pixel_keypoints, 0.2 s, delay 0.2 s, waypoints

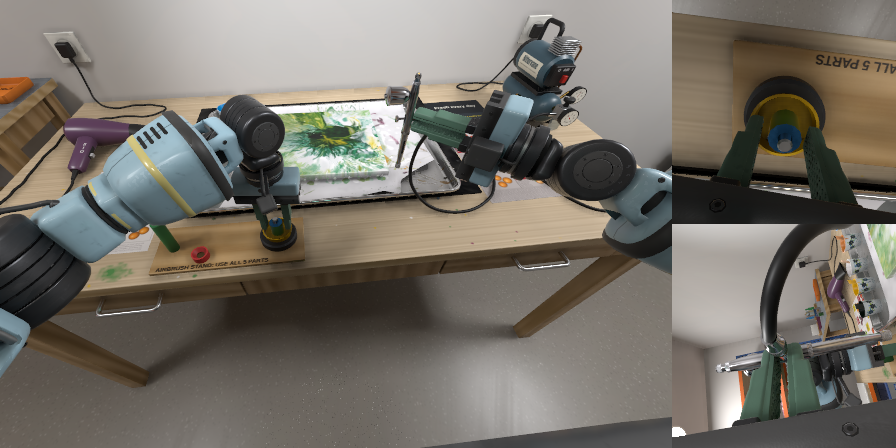R 125 -150 411, -85 -41 33, -2 65 76, 8. L -120 -4 564, 0 65 76, -100 0 -1, 35. Base. Head -6 49. Camera 1240, 0 -65 -76

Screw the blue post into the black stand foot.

R671384499586336508582355493 L428426500429508475449484524 B501500500 E500500
